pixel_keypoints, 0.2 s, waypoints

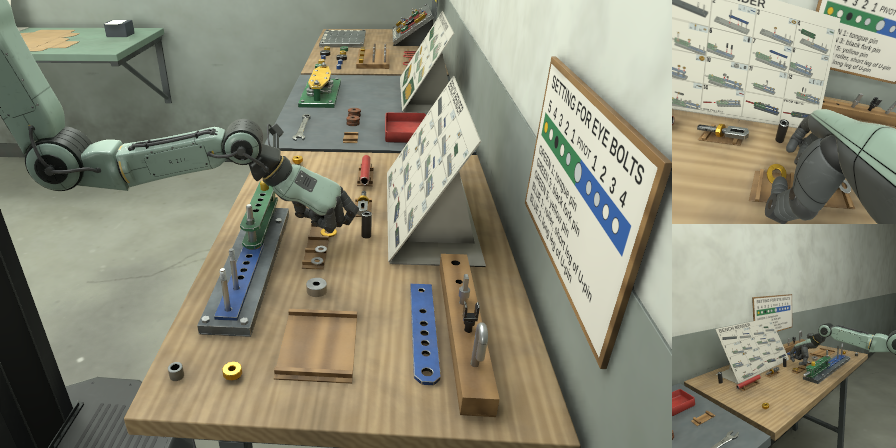R -19 -6 1180, 15 62 77, 93 17 -32, 28, tips 22 24 129, 22 89 130, 8 52 90, -13 48 79. Base. Camera 626, -1 -86 -50

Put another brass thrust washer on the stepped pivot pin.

R482440503479493503503499502t500500500i500501500m500500500r500500499 B500500500
